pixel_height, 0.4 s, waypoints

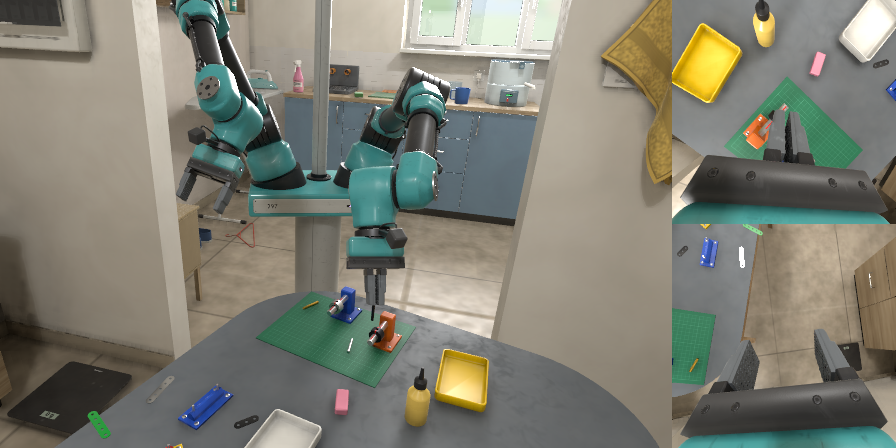R -257 313 847, -32 78 -54, -95 -24 22, 69. L 85 413 666, 4 86 -50, -100 0 -7, 4. Camera 536, 2 39 92, 100 -4 0

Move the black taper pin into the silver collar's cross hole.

R201199224 L348279125500500501496
